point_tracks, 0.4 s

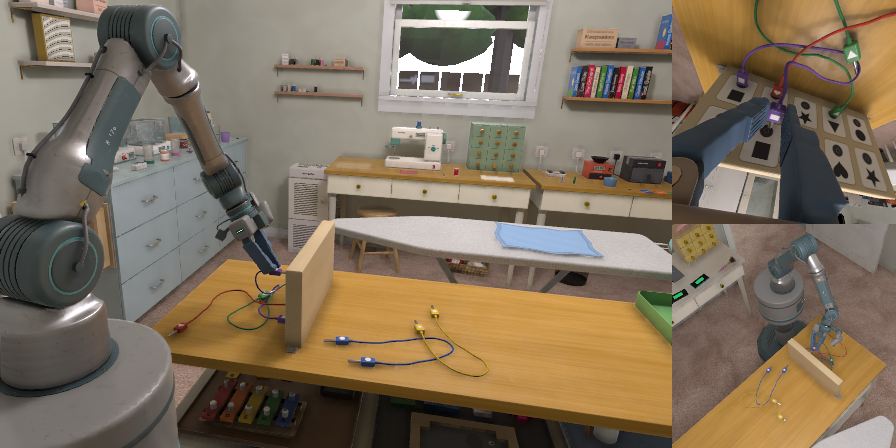R -159 105 1164, 47 86 22, 11 -30 95, 19. Base. Camera 1382, 4 -95 -30
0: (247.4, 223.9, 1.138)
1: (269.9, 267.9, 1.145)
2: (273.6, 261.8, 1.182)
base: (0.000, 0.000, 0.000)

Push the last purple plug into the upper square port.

0: (250.0, 224.5, 1.138)
1: (273.4, 267.0, 1.154)
2: (275.5, 263.9, 1.173)
